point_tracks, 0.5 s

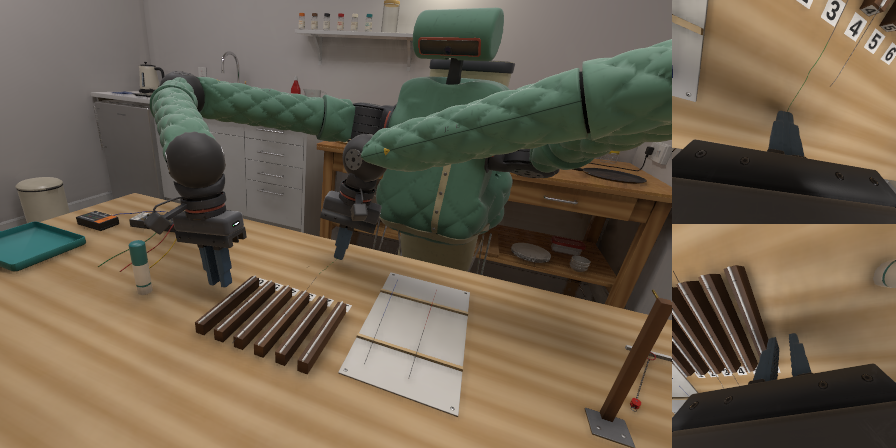R -206 96 627, 7 94 34, -93 -7 37, 16. L 9 60 750, -23 88 41, -95 -29 9, 0. Camera 382, 7 -92 -39
0: (205.7, 212.8, 0.586)
1: (227.0, 278.3, 0.621)
2: (210.6, 275.7, 0.634)
10: (353.2, 199.9, 0.701)
11: (334.5, 250.0, 0.751)
12: (343.5, 252.8, 0.749)

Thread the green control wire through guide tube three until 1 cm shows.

0: (203.2, 206.3, 0.577)
1: (224.9, 273.1, 0.612)
2: (208.3, 270.6, 0.625)
10: (348.5, 204.0, 0.685)
11: (330.1, 254.8, 0.736)
12: (339.4, 257.6, 0.735)
